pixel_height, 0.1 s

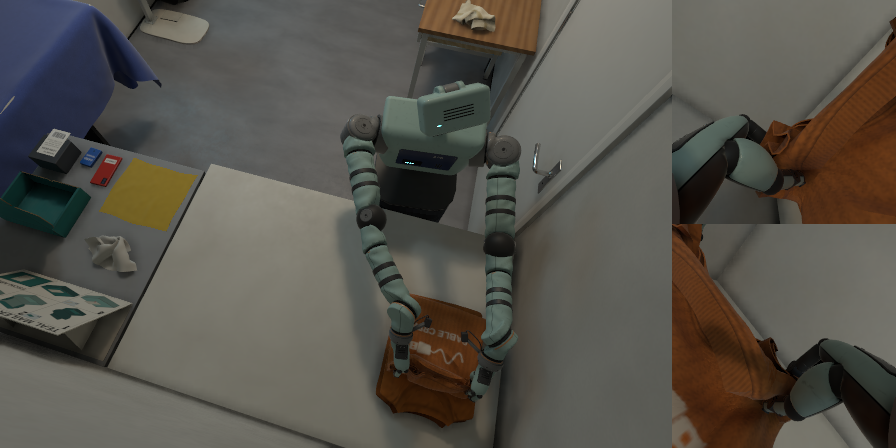R 193 1208 92, -2 97 -25, -9 -25 -96, 4, tips 13 24 106, 18 40 105, 3 41 106. L 388 1208 32, -8 97 -24, 29 26 92, 3, tips 14 -26 106, 18 -42 105, 6 -42 106. Base. Camera 1315, 1 91 42, 100 -1 0

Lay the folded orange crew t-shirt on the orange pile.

R398368106500500500496t503531488i497482491m502490493 L468391106500500500497t503470487i498517492m498511494 B500500500
